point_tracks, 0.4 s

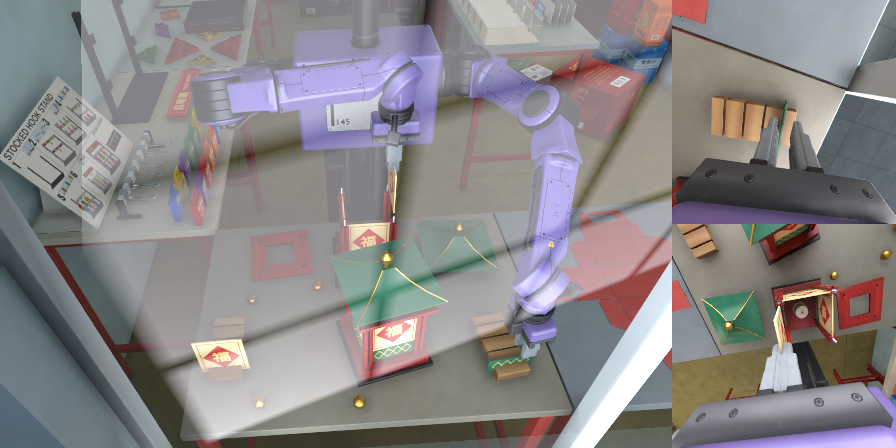R 123 -130 1081, 4 69 72, -100 7 -1, 2. L 381 244 1005, 15 70 70, 18 68 -71, 20. Base. Camera 971, -4 -72 -69
0: (394.5, 115.9, 0.994)
1: (396.9, 162.4, 1.081)
2: (386.9, 163.1, 1.081)
10: (532.3, 310.2, 0.921)
11: (529.1, 353.0, 0.991)
12: (520.1, 336.2, 1.019)
base: (0.000, 0.000, 0.000)

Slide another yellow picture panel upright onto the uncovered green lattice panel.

0: (394.3, 115.9, 0.994)
1: (396.3, 162.4, 1.081)
2: (387.1, 163.0, 1.081)
10: (531.4, 311.5, 0.923)
11: (528.5, 354.3, 0.993)
12: (519.6, 337.5, 1.022)
